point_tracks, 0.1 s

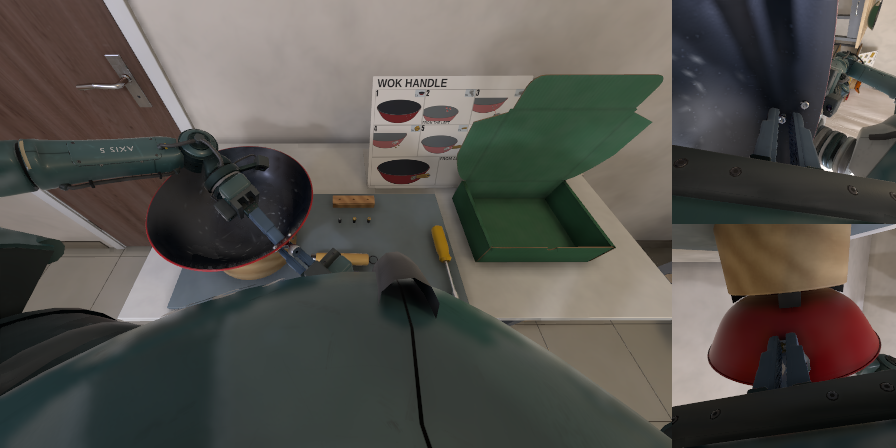R -93 52 472, -72 -53 45, -68 67 -30, 7. L -116 24 467, 65 75 12, 33 -14 -94, 13. Base. Head 12 55. Camera 1364, 0 -57 -82
0: (331.5, 290.0, 0.418)
1: (292.3, 244.9, 0.476)
2: (282.1, 254.6, 0.468)
10: (231.0, 187.8, 0.453)
11: (275.6, 234.9, 0.451)
12: (274.0, 236.5, 0.482)
base: (0.000, 0.000, 0.000)
head: (0.210, 0.961)

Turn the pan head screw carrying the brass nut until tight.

0: (331.4, 289.9, 0.418)
1: (290.9, 246.0, 0.475)
2: (283.3, 253.2, 0.469)
10: (230.2, 187.9, 0.452)
11: (278.4, 232.1, 0.456)
12: (270.3, 239.2, 0.477)
